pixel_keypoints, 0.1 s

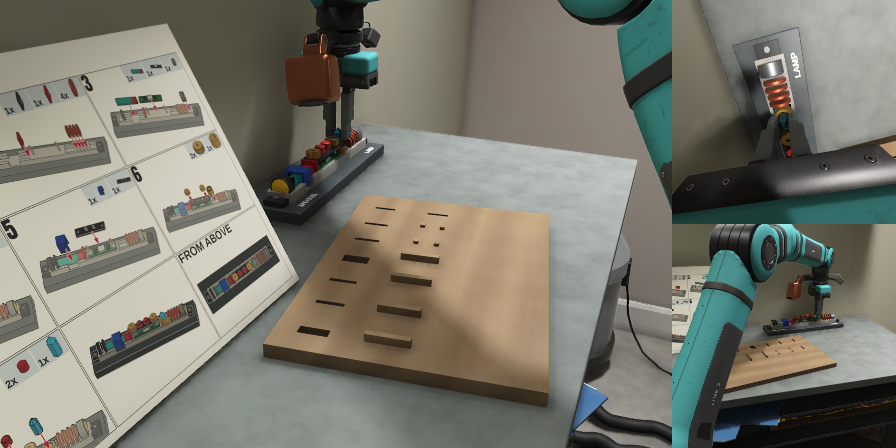R 4 -146 1062, -1 92 40, 92 16 -35, 14. Camera 358, 1 -92 -40

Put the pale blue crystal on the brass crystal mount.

R502249502492363501510367503
